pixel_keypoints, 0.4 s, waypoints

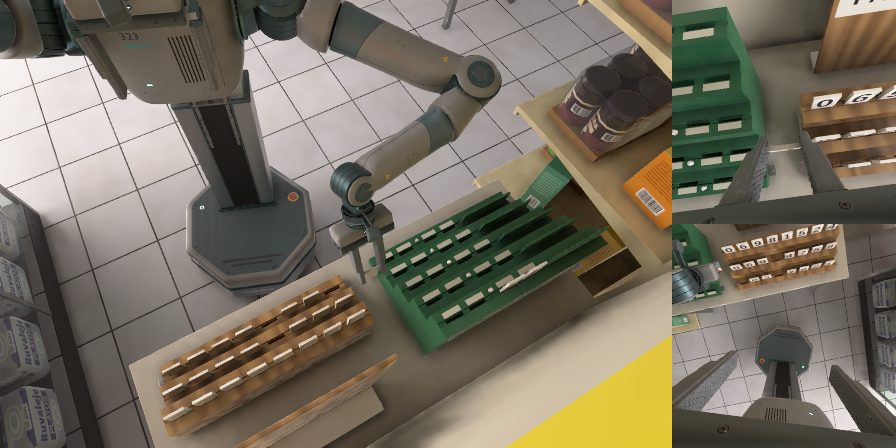R -259 -215 660, -2 43 90, -99 12 -7, 128. L 82 112 1000, 19 73 65, -88 43 -22, 43. Base. Camera 1150, 1 -43 -90

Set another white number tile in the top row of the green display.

R300190500380283500282297500 L598517396591586405611569404 B500500500
